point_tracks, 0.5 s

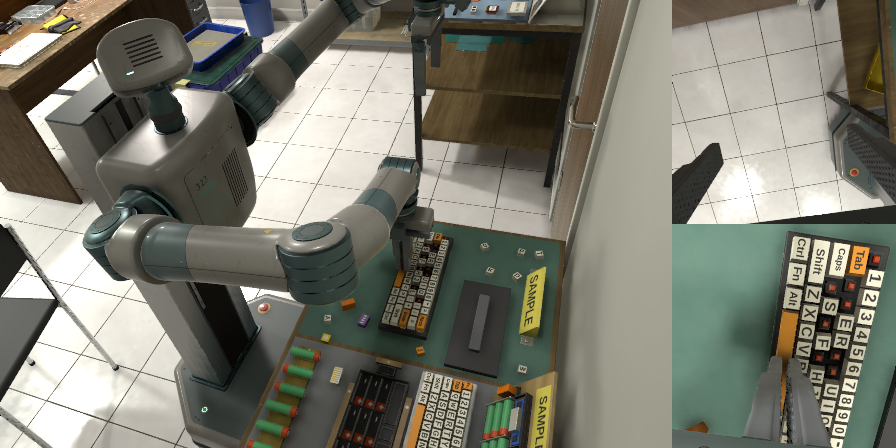R 153 89 1197, 13 70 70, 93 16 -33, 6. L 234 -374 1333, 13 70 70, -38 69 -62, 128. Base. Camera 972, -13 -70 -70
0: (400.5, 225.2, 1.113)
1: (397.0, 260.9, 1.201)
2: (408.1, 263.0, 1.193)
10: (427.3, 29.6, 1.248)
11: (419.4, 90.7, 1.287)
12: (435.0, 60.4, 1.379)
base: (0.000, 0.000, 0.000)

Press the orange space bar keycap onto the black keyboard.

0: (400.6, 232.6, 1.128)
1: (396.8, 267.3, 1.217)
2: (408.6, 269.5, 1.208)
10: (427.0, 29.4, 1.248)
11: (419.1, 90.5, 1.287)
12: (434.7, 60.3, 1.378)
